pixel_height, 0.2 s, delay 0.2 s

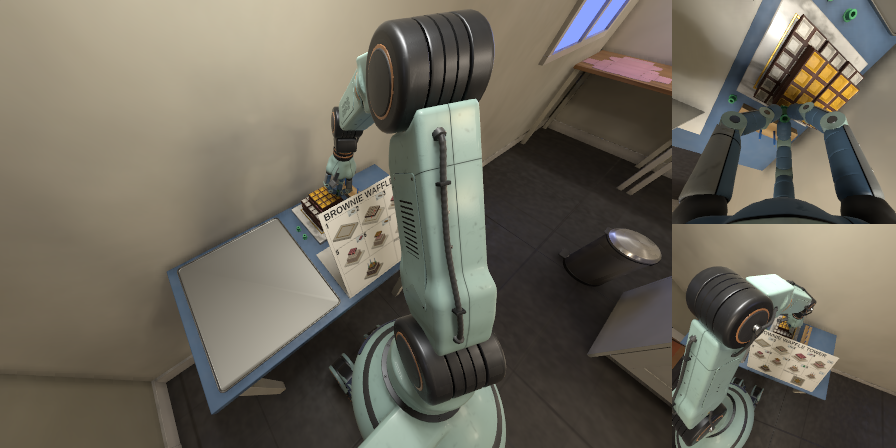R 8 553 557, -8 100 3, -68 -8 73, 9, tips 0 -12 146, 11 6 146, -11 7 146. Base. Camera 700, 0 80 60, 100 0 0

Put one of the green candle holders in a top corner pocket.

R337191139499503500491t500504498i495497498m504498498 B500500500
